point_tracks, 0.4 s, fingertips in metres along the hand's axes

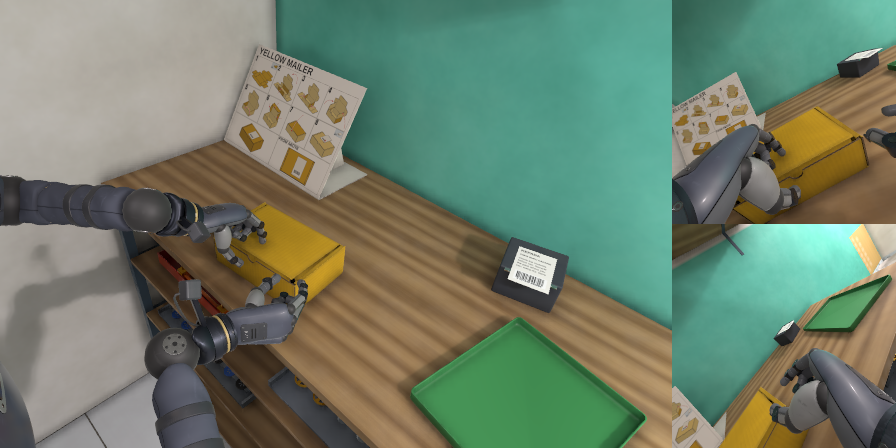R -83 101 786, 22 -46 86, 97 19 -15, 16, tips 15 25 124, 15 69 125, 6 43 74, -10 40 66, -22 39 59. L -168 51 891, 29 70 65, -62 66 -43, 30, tips 15 -17 124, 15 -80 125, 6 -44 74, -10 -41 65, -22 -40 59. Base. Camera 1501, 6 -79 -61
0: (261.4, 327.7, 0.683)
1: (276.8, 279.7, 0.788)
2: (296.9, 284.1, 0.783)
3 thumb: (0.015, 0.025, 0.124)
4 index: (0.015, 0.069, 0.125)
5 middle: (0.006, 0.043, 0.074)
6 ring: (-0.010, 0.040, 0.066)
7 little: (-0.022, 0.039, 0.059)
10: (220.8, 204.3, 0.813)
11: (239.5, 257.8, 0.881)
12: (257.5, 240.3, 0.902)
13 thumb: (0.015, -0.017, 0.124)
14 index: (0.015, -0.080, 0.125)
15 middle: (0.006, -0.044, 0.074)
16 ring: (-0.010, -0.041, 0.065)
17 little: (-0.022, -0.040, 0.059)
base: (0.000, 0.000, 0.000)

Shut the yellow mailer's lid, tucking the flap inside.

0: (261.5, 327.7, 0.683)
1: (276.8, 279.8, 0.789)
2: (296.9, 284.3, 0.783)
4 index: (0.015, 0.068, 0.125)
6 ring: (-0.010, 0.040, 0.065)
7 little: (-0.021, 0.039, 0.059)
10: (224.3, 206.4, 0.822)
11: (238.8, 261.6, 0.885)
12: (256.5, 246.1, 0.908)
14 index: (0.015, -0.075, 0.125)
17 little: (-0.021, -0.039, 0.060)
